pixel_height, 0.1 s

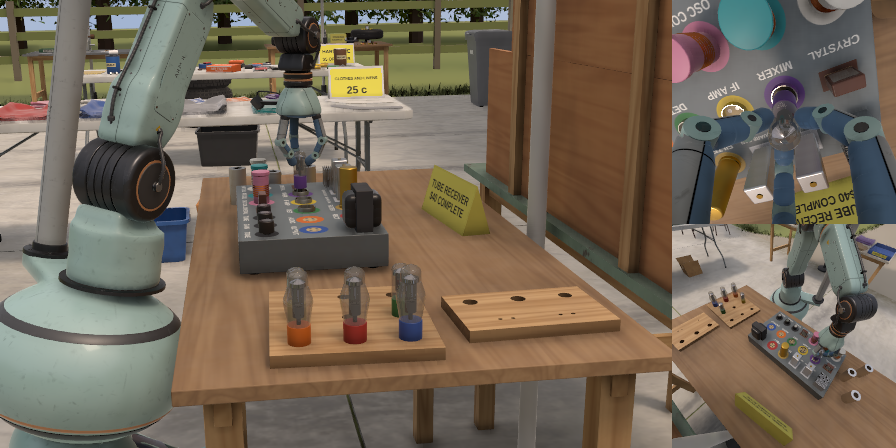R -82 318 1724, -1 100 -1, 70 2 72, 21, tips 0 -18 145, 17 9 145, -16 9 144. Base. Camera 459, 0 26 97, 100 2 0

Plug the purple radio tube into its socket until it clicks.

R299160136500500500485t500509496i487493494m511493494 B500500500
